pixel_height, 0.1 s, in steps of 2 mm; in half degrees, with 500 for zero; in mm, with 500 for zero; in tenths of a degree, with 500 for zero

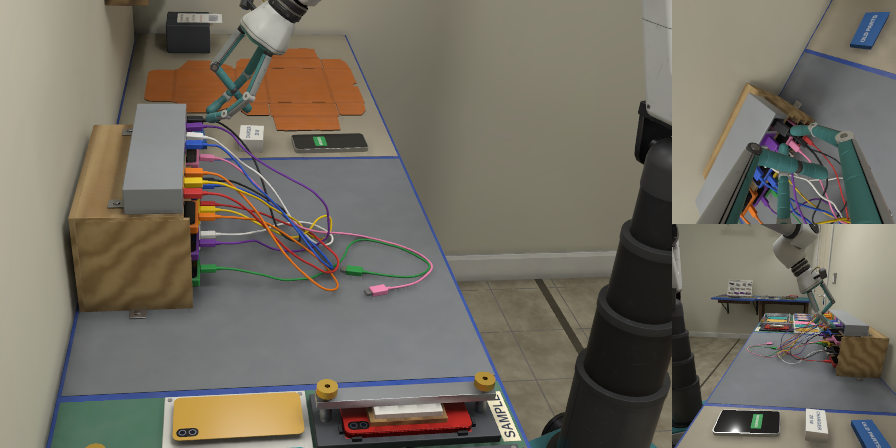R -183 552 1305, -59 81 -7, 80 59 10, 46, tips 0 53 154, 15 9 199, -16 8 199. Base. Camera 1596, 3 50 86, 100 -5 0

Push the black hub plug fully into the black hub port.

R205113517500500500501i500500500m499500500 B500500500
